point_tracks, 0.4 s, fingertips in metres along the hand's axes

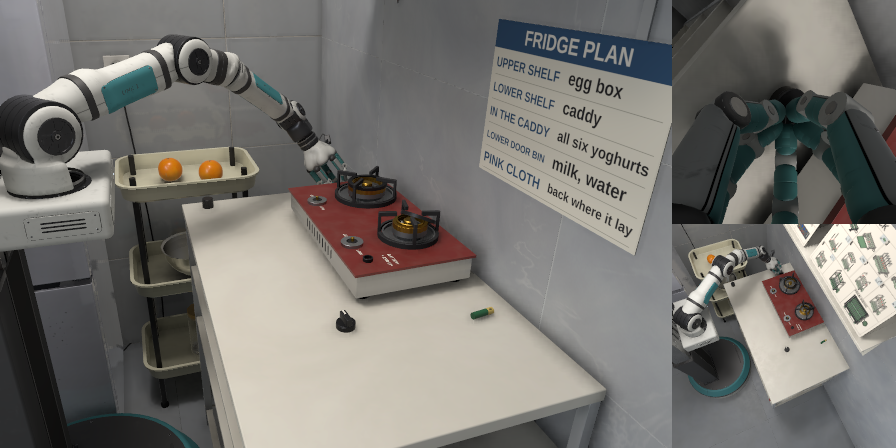R 10 -114 1652, 56 76 33, 21 25 -94, 9, tips 0 -12 146, 14 -3 146, 9 13 144, -4 8 146, -9 -3 145. Base. Camera 626, 2 -91 -42
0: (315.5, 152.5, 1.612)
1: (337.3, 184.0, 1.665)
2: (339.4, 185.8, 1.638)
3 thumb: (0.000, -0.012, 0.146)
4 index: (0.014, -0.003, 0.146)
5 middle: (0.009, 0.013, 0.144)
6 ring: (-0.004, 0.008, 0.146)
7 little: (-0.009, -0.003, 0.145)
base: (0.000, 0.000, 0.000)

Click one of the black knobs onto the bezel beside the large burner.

0: (309.7, 152.5, 1.612)
1: (331.9, 184.4, 1.661)
2: (333.2, 185.6, 1.642)
3 thumb: (0.000, -0.010, 0.144)
4 index: (0.008, -0.002, 0.143)
5 middle: (0.008, 0.012, 0.143)
6 ring: (-0.002, 0.003, 0.143)
7 little: (-0.005, -0.001, 0.144)
